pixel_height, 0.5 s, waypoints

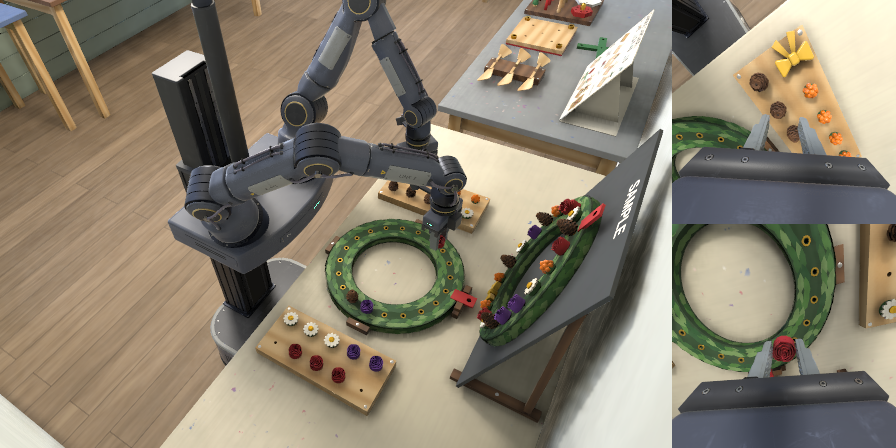R 214 988 857, 0 100 0, 65 0 76, 32. L 182 1002 1128, 0 100 0, 93 0 36, 41. Base. Camera 1105, -4 73 68, 100 5 0

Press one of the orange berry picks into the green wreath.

R444233093501498499488 L420168082501516500500 B501500500
